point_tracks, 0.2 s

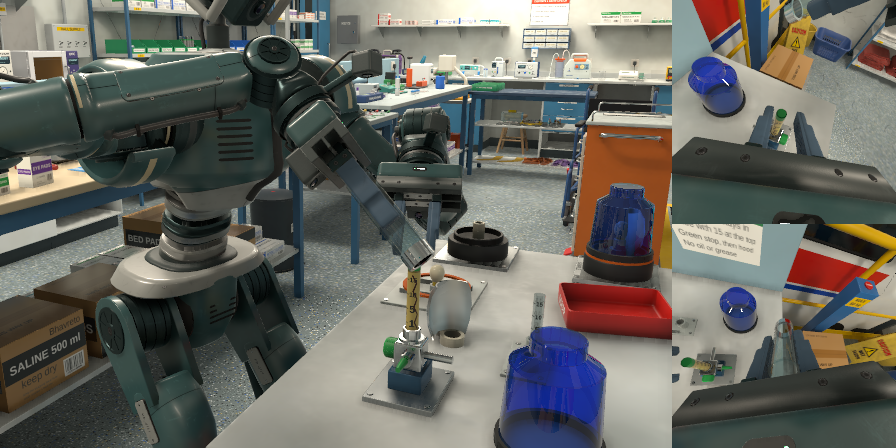R 51 -7 641, 59 76 -29, -25 -17 -95, 29. L 97 25 806, -15 77 -62, -98 -5 18, 30. Base. Camera 433, 0 -96 -27
0: (316.4, 129.4, 0.676)
1: (390.7, 220.6, 0.664)
2: (382.3, 211.5, 0.618)
10: (419.6, 173.2, 0.880)
11: (392.9, 242.3, 0.810)
12: (433.0, 244.5, 0.801)
base: (0.000, 0.000, 0.000)

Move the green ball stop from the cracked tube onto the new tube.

0: (316.4, 129.3, 0.676)
1: (390.1, 219.9, 0.661)
2: (383.0, 212.1, 0.621)
10: (420.2, 185.7, 0.864)
11: (393.2, 257.4, 0.794)
12: (434.1, 259.7, 0.786)
